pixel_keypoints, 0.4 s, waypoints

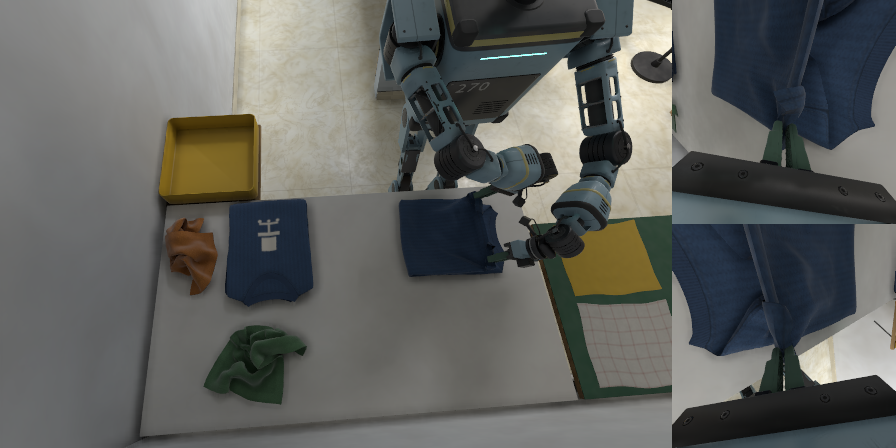R 489 -98 1124, -53 32 78, -84 -15 -52, 5. L 500 112 1045, -54 32 78, 84 15 52, 7. Base. Camera 1114, 1 -35 -94

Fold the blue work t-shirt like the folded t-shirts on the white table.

R674435501642457499640456504 L693536502657551499654550504 B500500500
